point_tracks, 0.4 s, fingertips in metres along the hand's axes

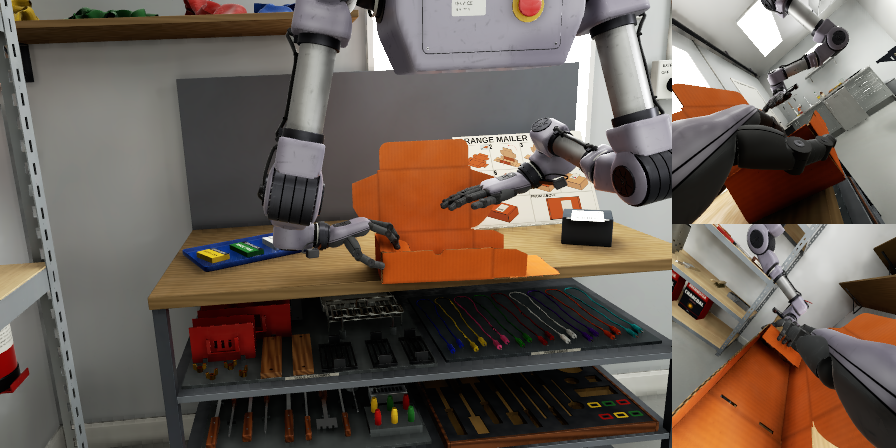R 343 5 1247, -29 92 28, -96 -26 -13, 29, tips 55 104 74, 30 143 97, 5 153 102, -20 145 98, -44 122 86. L 110 72 1243, 73 63 26, -67 74 7, 38, tips 77 -30 107, 24 -81 125, 5 -84 125, -14 -85 122, -39 -101 104. Base. Camera 1214, -4 -97 -23
0: (503.8, 175.8, 1.214)
1: (494.2, 227.8, 1.250)
2: (474.5, 222.2, 1.244)
3 thumb: (0.055, 0.104, 0.074)
4 index: (0.030, 0.143, 0.097)
5 middle: (0.005, 0.153, 0.102)
6 ring: (-0.020, 0.145, 0.098)
7 little: (-0.044, 0.122, 0.086)
10: (345.1, 221.1, 1.212)
11: (374.7, 263.7, 1.245)
12: (391.7, 245.0, 1.241)
13 thumb: (0.077, -0.030, 0.107)
14 index: (0.024, -0.081, 0.125)
15 middle: (0.005, -0.084, 0.125)
16 ring: (-0.014, -0.085, 0.122)
17 little: (-0.039, -0.101, 0.104)
base: (0.000, 0.000, 0.000)

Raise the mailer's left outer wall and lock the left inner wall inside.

0: (487.9, 212.1, 1.241)
1: (484.9, 263.5, 1.268)
2: (464.6, 259.7, 1.265)
3 thumb: (0.055, 0.105, 0.074)
6 ring: (-0.020, 0.145, 0.097)
7 little: (-0.044, 0.121, 0.086)
10: (345.2, 221.6, 1.212)
11: (374.9, 263.9, 1.244)
12: (391.4, 245.8, 1.241)
13 thumb: (0.077, -0.031, 0.106)
14 index: (0.024, -0.077, 0.125)
17 little: (-0.040, -0.102, 0.104)
